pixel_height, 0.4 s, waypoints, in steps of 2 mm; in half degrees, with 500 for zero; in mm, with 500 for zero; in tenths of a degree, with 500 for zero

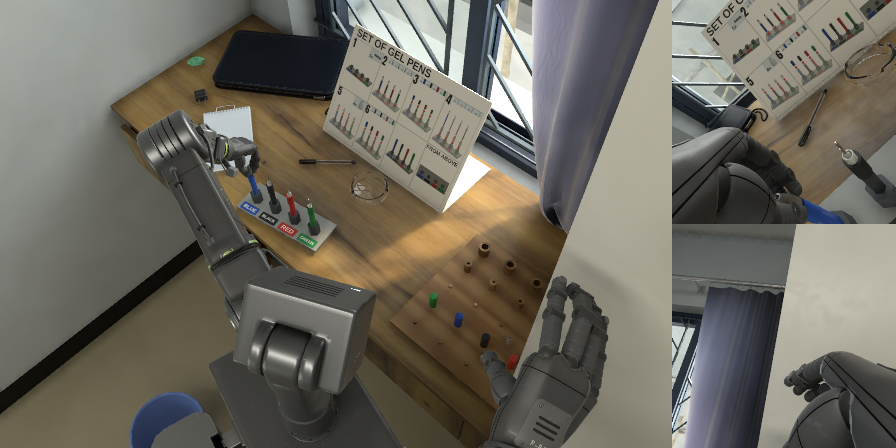R 125 525 248, 10 42 90, 58 -76 29, 81, tips 13 -10 103, 18 89 104, 3 90 105, -11 90 102, -24 88 86. L -301 1157 976, 0 100 2, -61 1 -79, 7, tips 14 -29 105, 20 -47 105, 5 -49 105, -8 -34 52, -18 -34 47. Base. Camera 2165, -7 82 57, 100 8 0

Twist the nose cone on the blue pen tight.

R523324820t500500500 L248170503498582500493t499498499i500501500m500502499r500500500l500500500 B500500500
